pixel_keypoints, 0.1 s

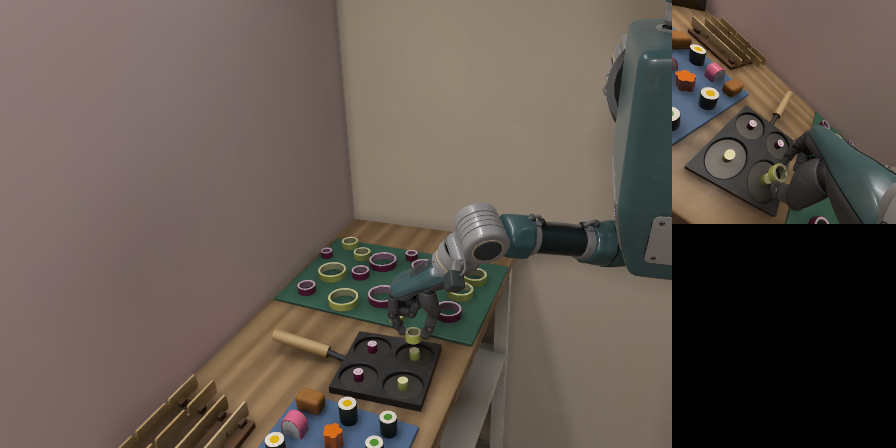R 132 182 963, 8 89 46, -92 -11 37, 13, tips 15 27 125, 15 66 126, 6 44 73, -9 40 65, -21 39 58. Base. Camera 660, -9 -90 -43

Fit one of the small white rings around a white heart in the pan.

R574574504582664506570661501t500502499i501498500m500500500r500500501l500500500 B500500500
